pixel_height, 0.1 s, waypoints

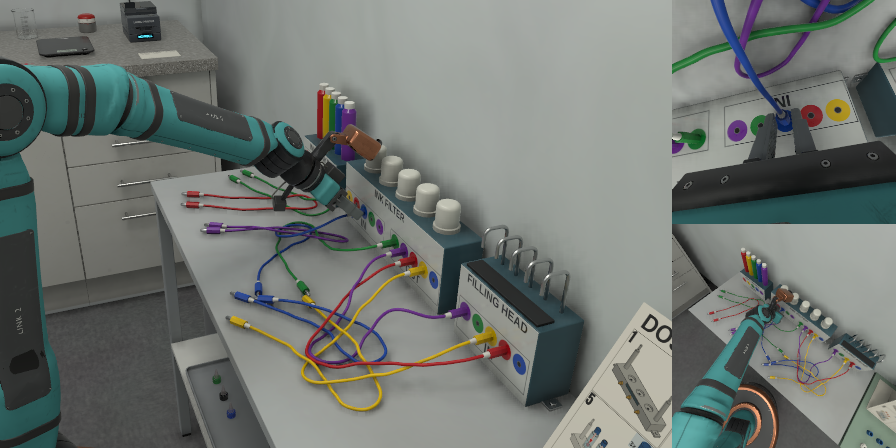R 47 643 1290, 66 69 29, -39 0 92, 20. Camera 710, 1 46 89, 100 -2 0

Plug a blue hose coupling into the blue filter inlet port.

R352209067500500500500
